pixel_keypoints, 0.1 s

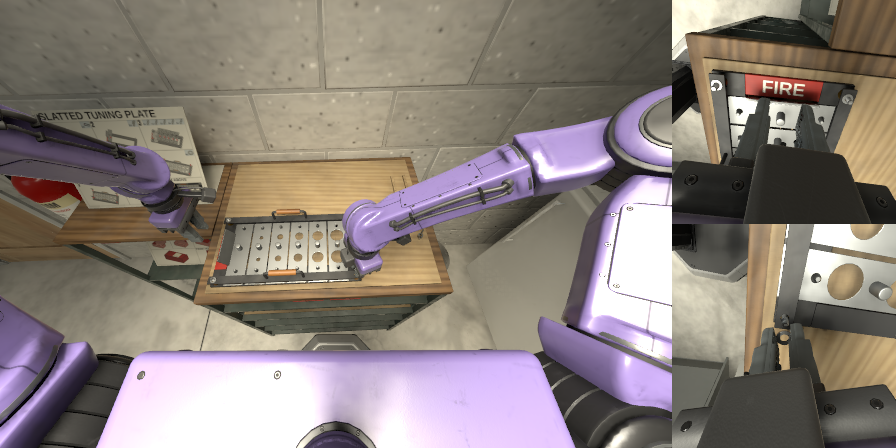R 57 112 574, 0 53 85, -38 -79 49, 14. L -354 20 577, 0 54 84, 4 -84 53, 28. Base. Head 0 58. Camera 630, 0 -53 -85

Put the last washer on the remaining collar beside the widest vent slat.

R527536523524573522519559515 L333468500 B500500500
